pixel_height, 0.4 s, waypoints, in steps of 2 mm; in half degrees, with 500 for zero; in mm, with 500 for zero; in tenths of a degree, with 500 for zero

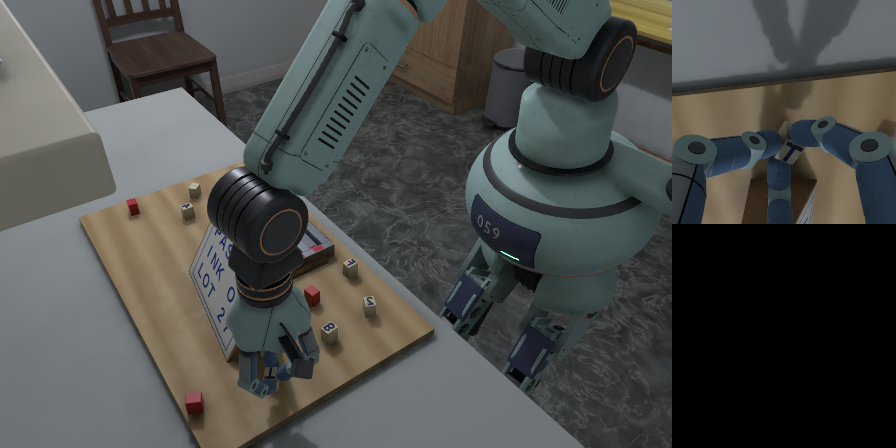R -78 566 411, -1 100 0, -100 -1 3, 13, tips 0 -11 142, 16 5 145, -16 4 145. Base. Camera 1429, 0 62 78, 100 0 0

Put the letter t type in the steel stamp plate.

R336322440501525500487t500500501i488498495m511498495 B500500500
